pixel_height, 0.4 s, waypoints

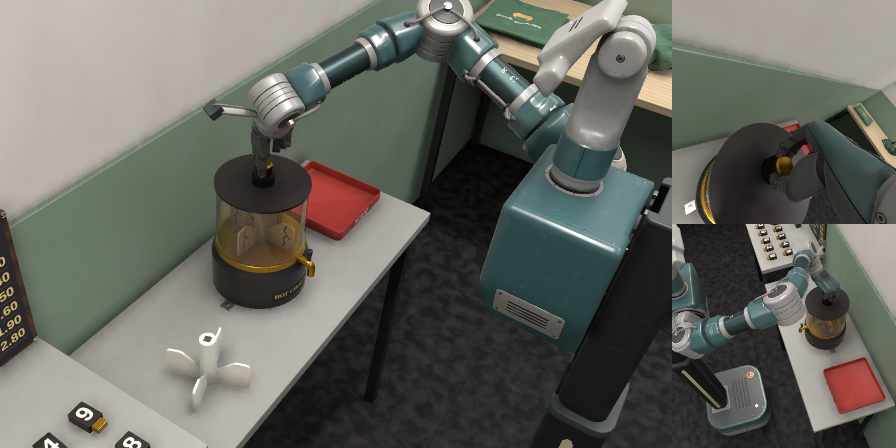R -63 762 1079, 1 100 -1, -12 1 99, 22, tips 17 28 124, 23 63 125, 6 66 125, -10 40 60, -21 40 54. Base. Camera 1054, 6 64 77, 99 -10 0

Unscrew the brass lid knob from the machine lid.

R263165292499386501485t499520494i499494498m500491497r500501497l500501497 B500500500
